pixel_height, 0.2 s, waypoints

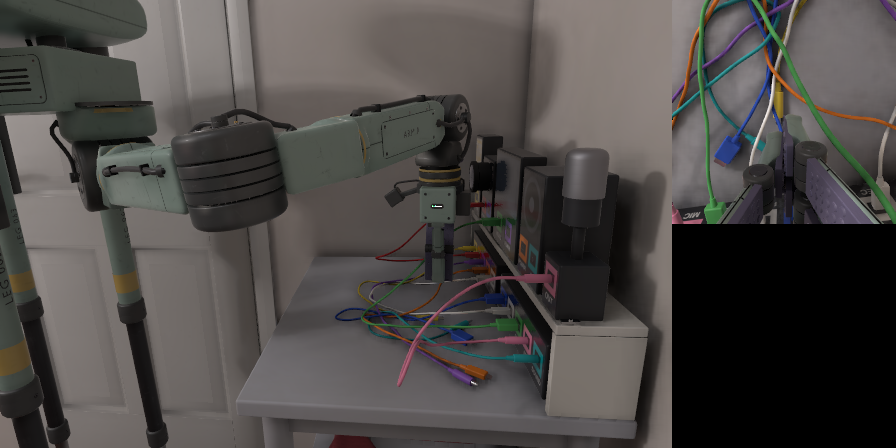R 157 265 659, 1 100 0, 30 0 95, 0. Base. Camera 350, -1 26 97, 100 4 0

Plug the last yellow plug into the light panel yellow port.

R445286055500501500501 B500500500
